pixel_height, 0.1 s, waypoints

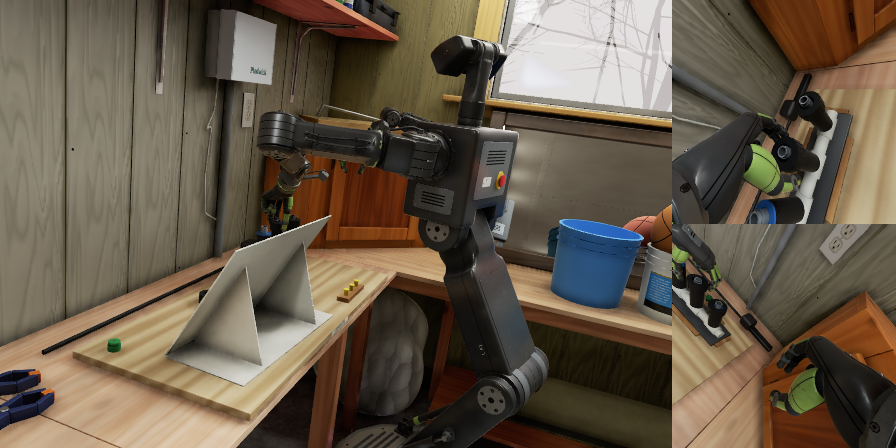R 92 254 1869, 0 100 0, -100 0 8, 35, tips 15 22 124, 24 72 126, 6 72 126, -10 40 66, -22 39 60. L -125 406 1577, 0 100 -2, 49 -1 -87, 57, tips 15 -11 125, 24 -83 125, 6 -83 125, -10 -40 66, -21 -39 59. Base. Camera 584, 3 24 97, 99 -12 0

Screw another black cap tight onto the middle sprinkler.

R352169330500500501499t500500500m500500500r500500500l501501499 L278223179501429501500t500501500i500499500m500500500r500500499l500500500 B500500499
